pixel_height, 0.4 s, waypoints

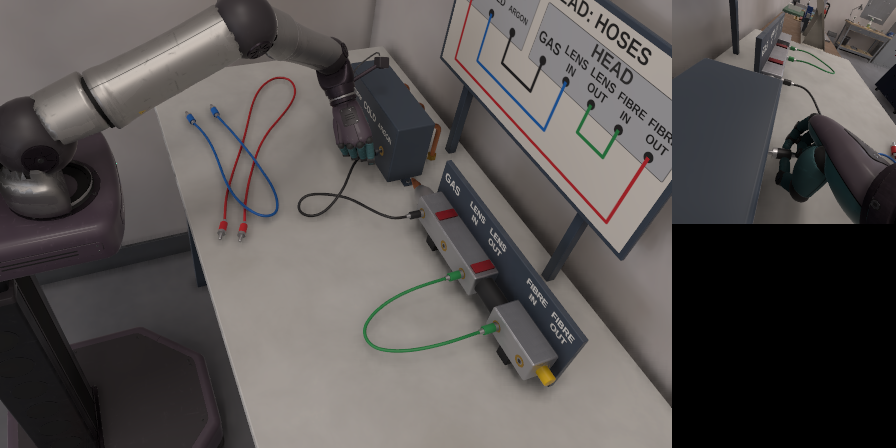R 147 831 963, 34 94 6, 18 0 -98, 3, tips 15 34 106, 18 59 109, 7 46 62, -10 43 56, -22 42 51. Base. Camera 874, 6 74 67, 100 -9 0

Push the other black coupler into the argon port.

R370155046499507503497t504512494i503486492m500500500r500500500l501500500 B500500500
